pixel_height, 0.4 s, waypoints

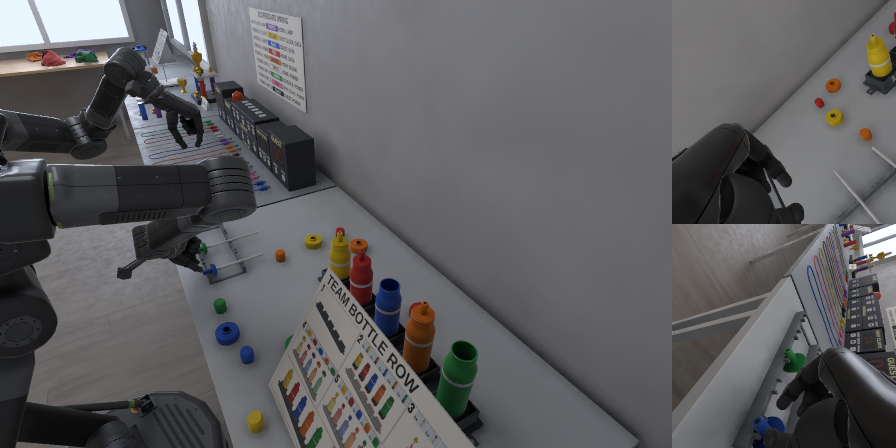R -390 671 811, 44 87 24, -48 0 87, 10, tips 15 29 125, 16 65 125, 6 43 74, -10 40 66, -21 39 60. L -392 382 966, 0 100 0, -95 0 -32, 8, tips 15 -30 125, 15 -63 126, 6 -43 75, -10 -40 66, -22 -39 59. Base. Camera 732, -1 56 83, 100 1 0

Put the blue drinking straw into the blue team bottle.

R209267035501500500499t500501500i500500500m500500499r500500499l500500499 L190142351500500500500t500500500i501500500m500500499r500500500l500500500 B500500500
